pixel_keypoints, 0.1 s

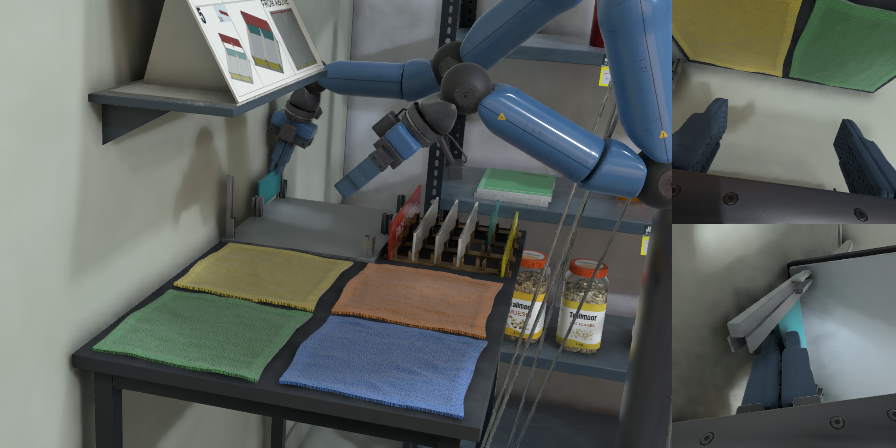R -132 -128 2032, -38 86 35, 89 44 -11, 6. L 29 -68 1404, -72 58 38, -27 26 -92, 94. Base. Camera 1395, 6 -95 -30

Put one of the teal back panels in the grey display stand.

R460348501436416501444421502 L576362500 B500500500
